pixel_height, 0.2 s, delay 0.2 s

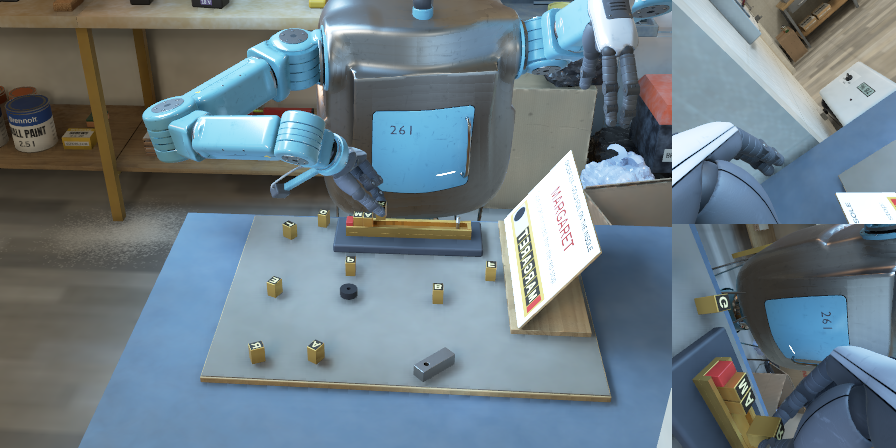R 54 725 1209, 60 80 -11, 17 1 99, 6, tips 15 31 124, 15 61 126, 6 44 64. L 339 468 1040, 0 100 0, -9 0 100, 96, tips 15 12 123, 21 -106 124, 4 -106 125. Camera 816, -1 53 85, 100 3 0

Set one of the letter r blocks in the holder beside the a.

R376199091501494501494t501514495i502486496m500500500 L600098347
